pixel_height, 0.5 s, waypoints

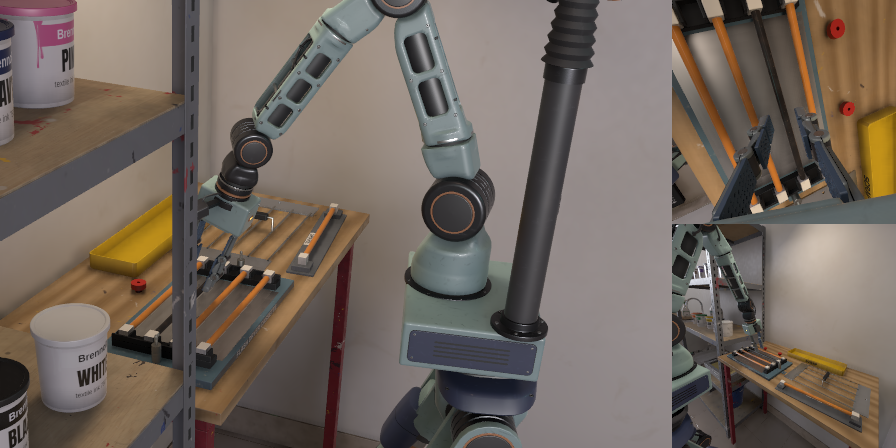R -195 715 1392, -31 95 10, -91 -32 28, 33. Base. Camera 795, 3 39 92, 100 -7 0

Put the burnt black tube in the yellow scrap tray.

R193291039500500500500 B500499500
